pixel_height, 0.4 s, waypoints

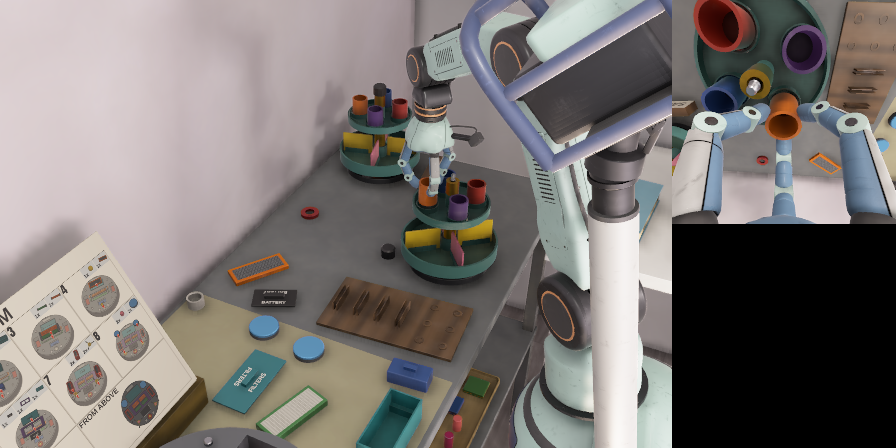R 154 825 1290, 1 100 1, -80 1 -61, 31, tips 0 -24 146, 20 12 146, -20 11 146. Base. Camera 1025, -2 58 81, 100 3 0

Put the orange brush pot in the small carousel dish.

R427188185500500500485t500507497i489494495m510494495
